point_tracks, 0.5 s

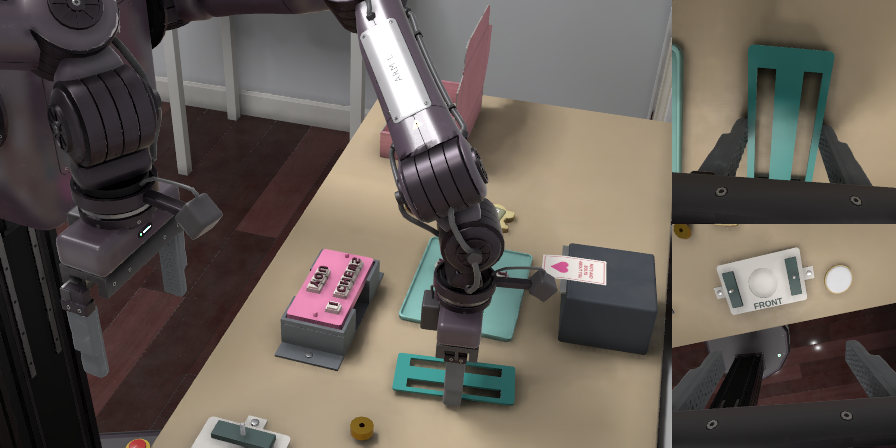R -179 86 827, 0 82 57, -43 52 -74, 110. L 143 181 1104, 0 82 57, -18 56 -81, 63. Base. Camera 795, 0 -82 -57
0: (118.1, 208.4, 0.758)
1: (176.3, 278.2, 0.875)
2: (90.6, 364.2, 0.779)
10: (462.1, 295.9, 1.036)
11: (451.0, 397.6, 1.071)
12: (456.3, 349.8, 1.138)
base: (0.000, 0.000, 0.000)

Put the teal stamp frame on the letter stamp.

0: (118.5, 208.4, 0.758)
1: (176.7, 278.4, 0.875)
2: (91.0, 364.2, 0.779)
10: (461.8, 277.8, 1.024)
11: (452.2, 378.4, 1.063)
12: (454.3, 336.4, 1.122)
